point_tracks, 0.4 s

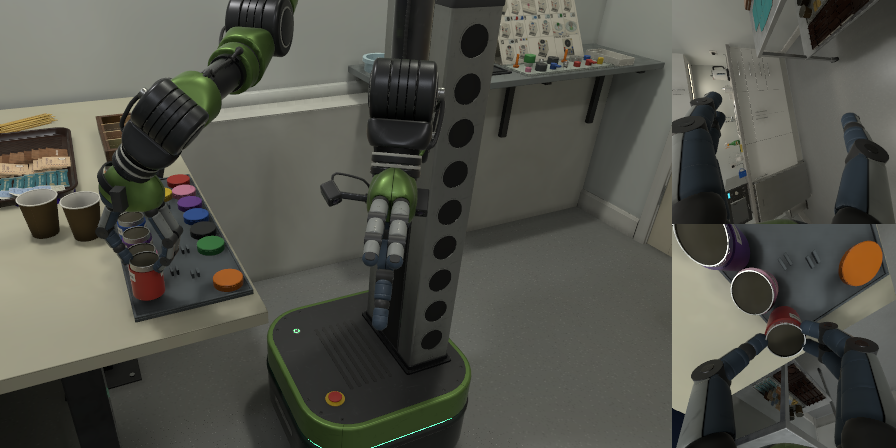R -289 50 845, -2 87 50, 99 8 -10, 36, tips 0 -26 145, 12 26 146, -12 27 146. L 49 68 598, -15 83 -54, 5 55 83, 126, tips 0 75 145, 12 -74 147, -12 -74 147. Base. Camera 1306, 3 -87 -50
0: (130.0, 184.1, 0.785)
1: (125.0, 254.5, 0.848)
2: (160.4, 257.8, 0.842)
3: (0.000, -0.026, 0.145)
4: (0.012, 0.026, 0.146)
5: (-0.012, 0.027, 0.146)
10: (391.5, 196.7, 0.663)
11: (379.4, 315.8, 0.659)
12: (382.3, 252.4, 0.537)
13: (0.000, 0.075, 0.145)
14: (0.012, -0.074, 0.147)
15: (-0.012, -0.074, 0.147)
base: (0.000, 0.000, 0.000)

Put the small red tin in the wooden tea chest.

0: (121.4, 136.6, 0.762)
1: (121.7, 212.9, 0.824)
2: (148.5, 215.2, 0.820)
3: (0.000, -0.012, 0.140)
4: (0.012, 0.014, 0.143)
5: (-0.012, 0.015, 0.143)
10: (391.5, 196.7, 0.663)
11: (379.5, 315.9, 0.659)
12: (382.4, 252.5, 0.537)
